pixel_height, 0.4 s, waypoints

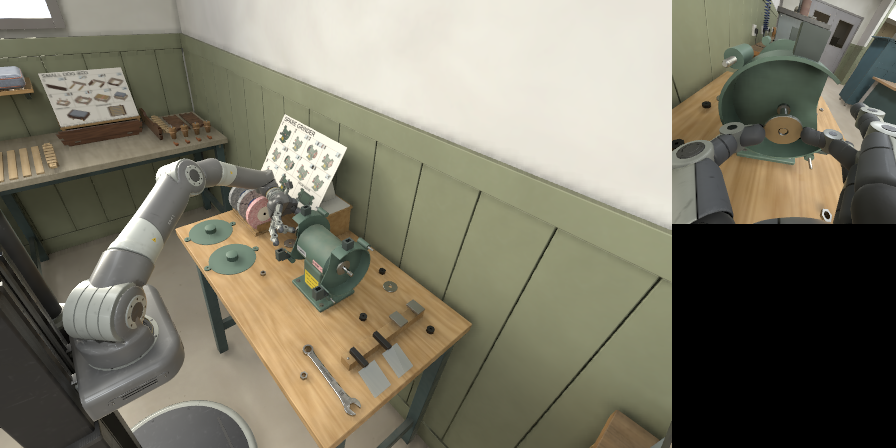R -84 711 942, 57 22 -79, -76 -22 -61, 43, tips 0 -35 158, 30 95 176, 0 31 160, -30 94 176. Base. Camera 882, 3 58 81, 100 -5 0

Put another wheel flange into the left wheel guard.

R300230170500500500485t500506498i500500500m500491497r500500500 B500500500
